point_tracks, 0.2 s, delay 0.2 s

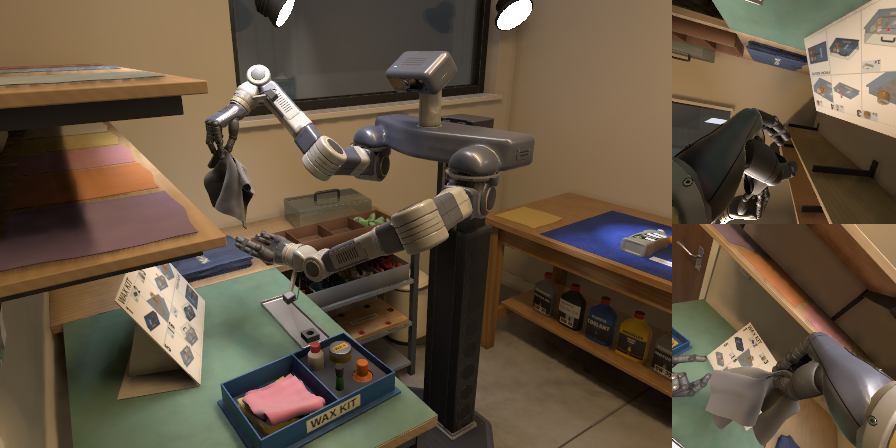R -308 -188 1268, -12 97 20, -70 6 -71, 0, tips 16 36 125, 25 50 126, 3 47 125, -10 43 56, -22 42 51. L -247 47 1230, -91 -40 -8, 15 -16 -98, 34, tips 15 -22 124, 23 -71 125, 6 -71 126, -10 -40 66, -22 -39 60. Base. Camera 1576, -3 -94 -35
0: (223.7, 107.5, 1.244)
1: (223.6, 153.3, 1.275)
2: (217.1, 153.0, 1.261)
3: (0.016, 0.036, 0.125)
4: (0.025, 0.050, 0.126)
5: (0.003, 0.047, 0.125)
6: (-0.010, 0.043, 0.056)
7: (-0.022, 0.042, 0.051)
10: (282.5, 259.2, 1.239)
11: (239.7, 239.7, 1.204)
12: (240.6, 242.2, 1.256)
13: (0.015, -0.022, 0.124)
14: (0.023, -0.071, 0.125)
15: (0.006, -0.071, 0.126)
16: (-0.010, -0.040, 0.066)
17: (-0.022, -0.039, 0.060)
base: (0.000, 0.000, 0.000)

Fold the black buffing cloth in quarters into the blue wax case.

0: (221.6, 102.7, 1.245)
1: (221.7, 148.6, 1.275)
2: (215.7, 148.3, 1.259)
3: (0.018, 0.062, 0.114)
4: (0.020, 0.037, 0.120)
5: (0.005, 0.038, 0.118)
6: (-0.011, 0.042, 0.056)
7: (-0.021, 0.042, 0.051)
10: (286.1, 248.5, 1.249)
11: (239.4, 245.1, 1.207)
12: (241.2, 240.6, 1.260)
14: (0.023, -0.071, 0.126)
15: (0.006, -0.071, 0.125)
17: (-0.021, -0.039, 0.060)
